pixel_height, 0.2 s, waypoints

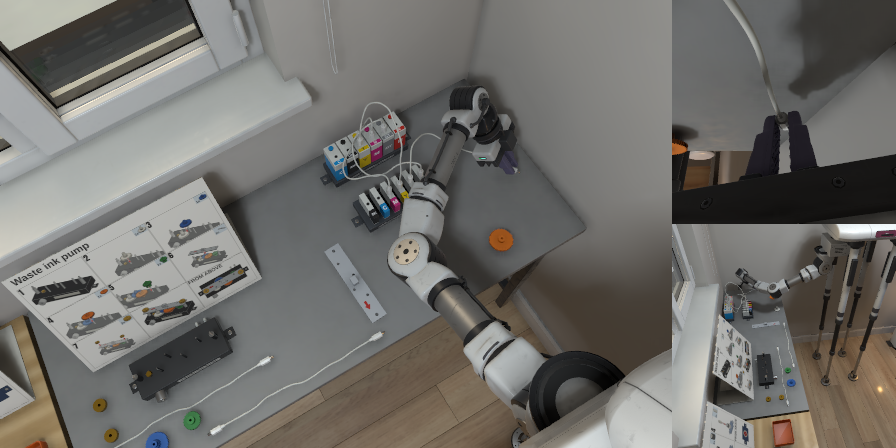R 307 1200 622, 51 82 -25, 43 0 90, 11. Base. Camera 1245, -7 92 38, 100 8 0

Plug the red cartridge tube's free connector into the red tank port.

R507151084508496517489 B500500500
